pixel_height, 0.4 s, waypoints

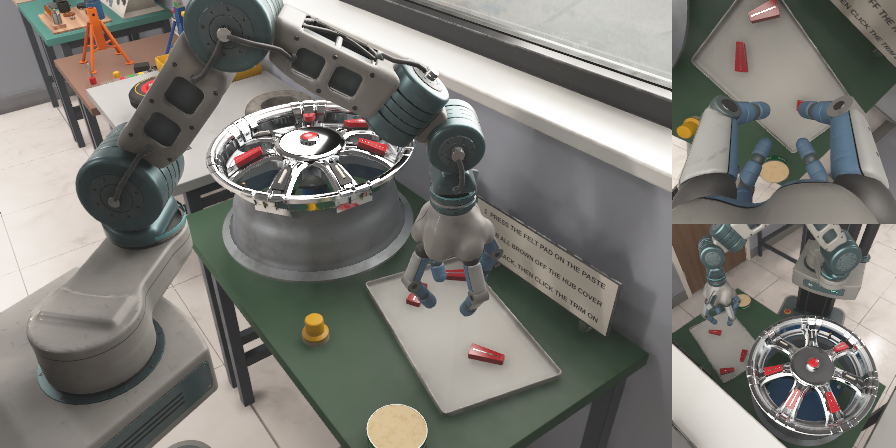R 132 621 697, 5 100 6, 38 4 -93, 57, tips 0 -38 158, 39 0 158, 0 38 158, -38 0 158. Base. Camera 747, -4 58 82, 100 7 0

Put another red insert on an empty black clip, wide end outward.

R489335054493507506499t500499500i500500500m500500500r499500500 B500500500
